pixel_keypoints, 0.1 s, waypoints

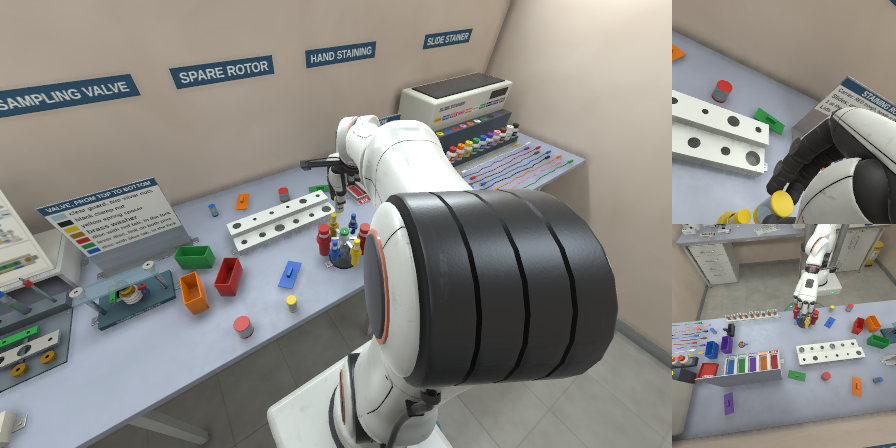R 9 -77 783, 1 70 71, -16 -70 70, 19, tips 21 46 176, 33 86 178, 9 87 178, -14 61 80, -31 59 72. Base. Head -32 45. Camera 702, 0 -71 -70

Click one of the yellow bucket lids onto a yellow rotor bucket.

R497411488498466494496459482t502517495i498491497m500493497r500500500l501499500 B500500500 E503500
